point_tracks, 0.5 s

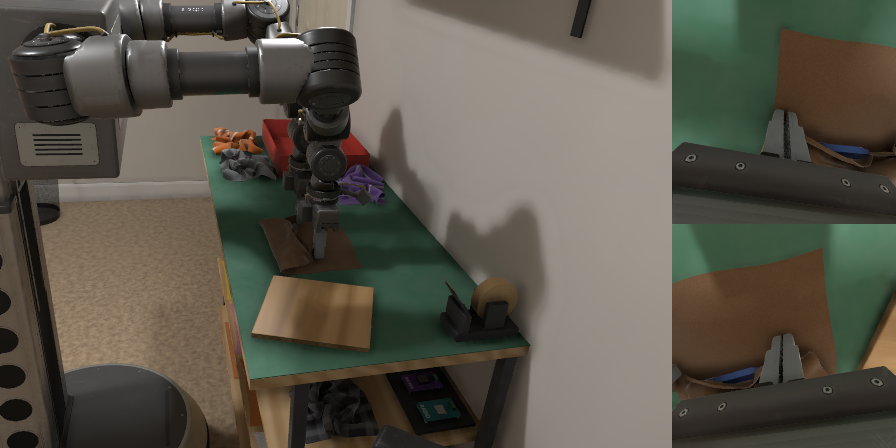R -37 58 1217, -9 89 44, 24 45 -86, 2. L -84 -15 1355, -9 89 44, 25 45 -86, 4. Base. Camera 608, 8 -89 -44
0: (322.0, 198.8, 1.164)
1: (316.6, 247.7, 1.226)
2: (318.7, 252.6, 1.208)
10: (302.6, 169.6, 1.302)
11: (300.4, 219.1, 1.345)
12: (298.5, 214.7, 1.365)
base: (0.000, 0.000, 0.000)

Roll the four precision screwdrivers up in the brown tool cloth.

0: (322.7, 196.7, 1.157)
1: (317.4, 246.1, 1.219)
2: (319.4, 250.7, 1.202)
10: (303.4, 166.7, 1.300)
11: (301.2, 216.0, 1.345)
12: (299.5, 212.3, 1.362)
